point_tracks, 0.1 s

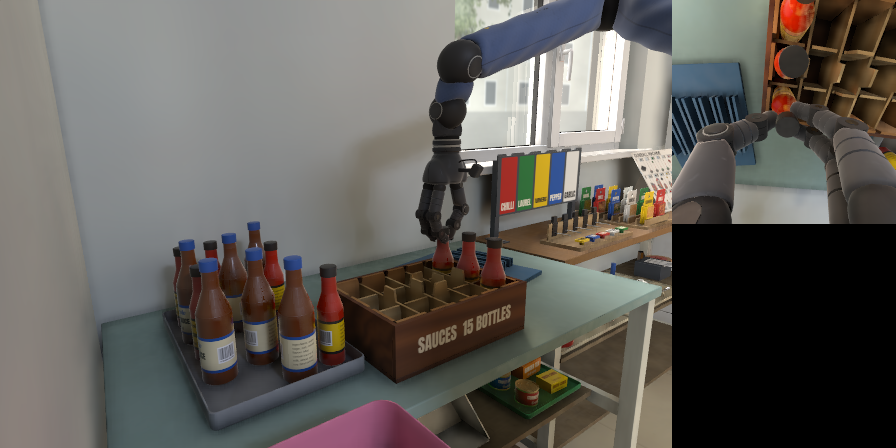R 243 21 900, 2 98 20, -81 13 -57, 13, tips 0 -18 175, 15 17 177, -15 18 177. Base. Camera 387, -4 -98 -21
0: (444.7, 178.8, 0.876)
1: (447.9, 231.3, 0.909)
2: (438.1, 233.4, 0.890)
3: (0.000, -0.018, 0.175)
4: (0.015, 0.017, 0.177)
5: (-0.015, 0.018, 0.177)
base: (0.000, 0.000, 0.000)

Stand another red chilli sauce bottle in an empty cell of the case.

0: (444.8, 178.9, 0.877)
1: (446.1, 231.8, 0.906)
2: (440.2, 233.1, 0.895)
3: (0.000, -0.002, 0.168)
4: (0.015, 0.004, 0.171)
5: (-0.015, 0.003, 0.171)
